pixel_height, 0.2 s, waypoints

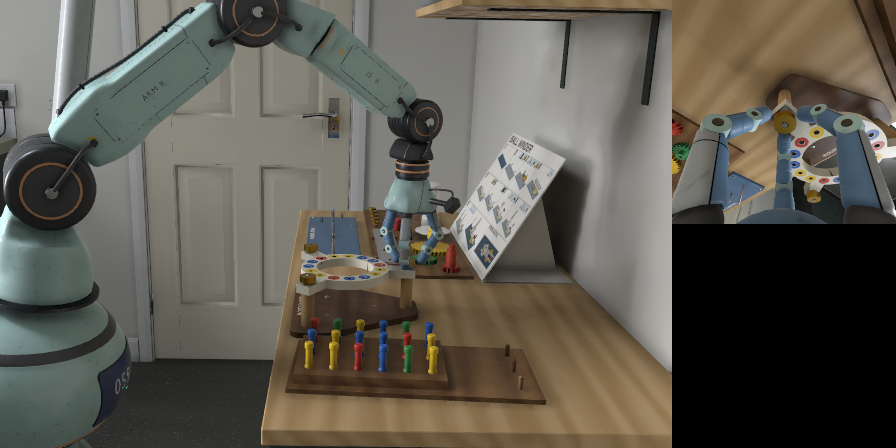R 138 378 1223, 0 100 1, -96 0 -26, 35, tips 0 -25 146, 22 13 146, -22 13 147. Base. Camera 485, 0 25 97, 100 -2 0

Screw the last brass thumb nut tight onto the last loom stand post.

R407258105500500500492t500504500i496497500m504497500 B500500500
